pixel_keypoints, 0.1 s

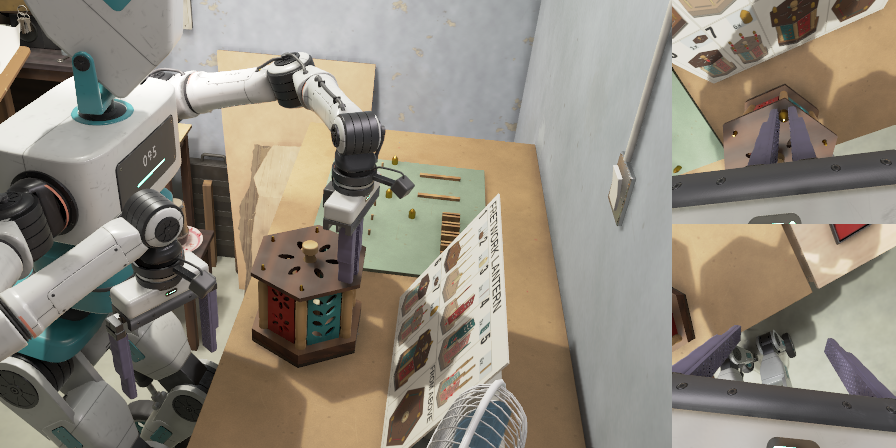R -243 206 1103, -4 83 56, -71 37 -59, 128. L 21 79 1259, -4 83 56, -38 51 -77, 15. Base. Camera 948, 4 -83 -56

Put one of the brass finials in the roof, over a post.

R328614500 L515479500506581495517556505 B500500500
